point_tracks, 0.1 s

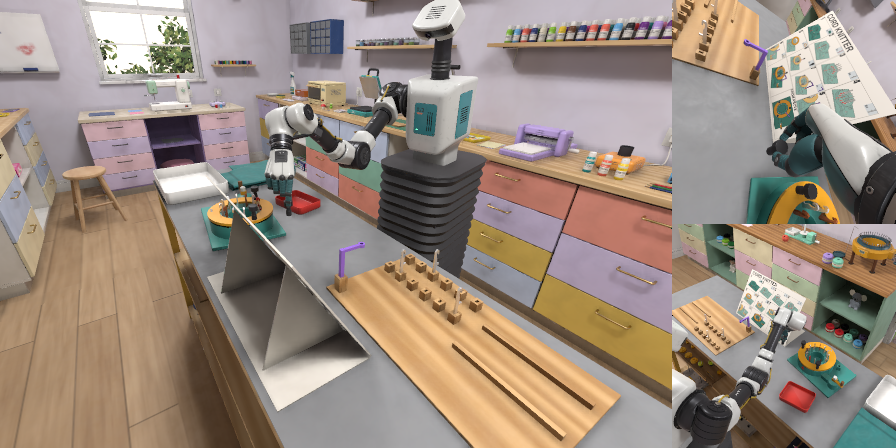R -133 -67 911, 0 89 45, 7 45 -89, 10, tips 15 29 124, 15 64 125, 7 45 62, -10 43 56, -22 41 51. Base. Camera 504, 1 -89 -46
0: (284.8, 157.1, 0.857)
1: (287.9, 197.1, 0.924)
2: (287.3, 201.2, 0.897)
3: (0.015, 0.029, 0.124)
4: (0.015, 0.064, 0.125)
5: (0.007, 0.045, 0.062)
6: (-0.010, 0.043, 0.056)
7: (-0.022, 0.041, 0.051)
base: (0.000, 0.000, 0.000)

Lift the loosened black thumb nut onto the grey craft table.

0: (285.8, 169.0, 0.872)
1: (288.6, 208.4, 0.934)
2: (288.2, 211.2, 0.916)
3: (0.017, 0.048, 0.118)
4: (0.019, 0.044, 0.118)
7: (-0.021, 0.041, 0.051)
